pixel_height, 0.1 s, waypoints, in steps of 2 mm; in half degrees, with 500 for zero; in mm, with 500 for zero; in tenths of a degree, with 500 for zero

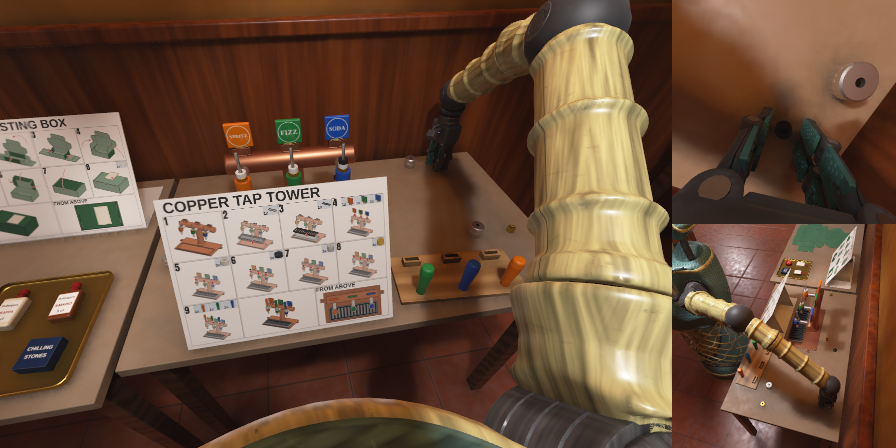R 349 573 903, 0 100 0, -34 0 94, 37. Base. Camera 1321, 0 69 72, 100 0 0

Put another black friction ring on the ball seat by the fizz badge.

R436163370500500500500 B500500500
